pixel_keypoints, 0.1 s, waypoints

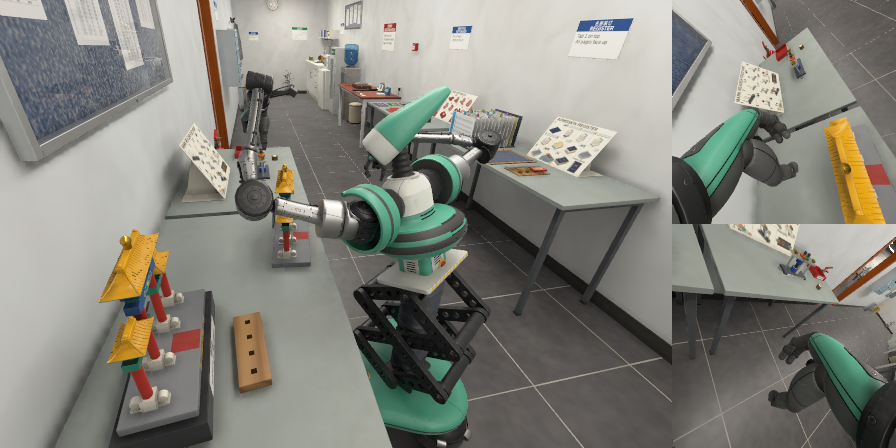R 177 -217 1473, -3 87 50, -79 -33 51, 51, tips 15 14 124, 24 80 125, 7 80 125, -10 41 66, -21 39 59. L -244 -266 1062, -2 87 49, 43 45 -78, 39, tips 15 -20 124, 24 -74 125, 7 -74 125, -10 -39 65, -22 -39 58. Base. Camera 672, 3 -87 -50

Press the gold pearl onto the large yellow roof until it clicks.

R540390500544431500531425500t500500500i500500500m500500500r500500500l501500499 L417320504423381499418373506t500501500i500500500m500500500r500500500l500500501 B500500500
